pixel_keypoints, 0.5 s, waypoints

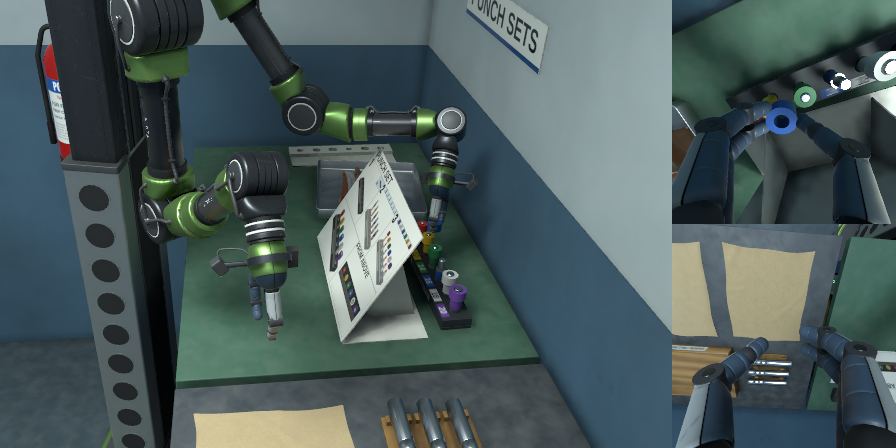R -108 154 1081, -5 85 52, -29 -51 81, 34, tips 0 -26 146, 12 25 147, -12 25 147. L 239 -5 1637, -4 85 53, -28 50 -82, 25, tips 0 20 145, 12 -21 146, -12 -21 147. Base. Camera 1798, 4 -85 -52

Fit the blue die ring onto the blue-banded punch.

R431550500435660498428626502t500500500i500500500m500500500 L609451469601522475606514466t500489497i500508498m500511497 B500500500
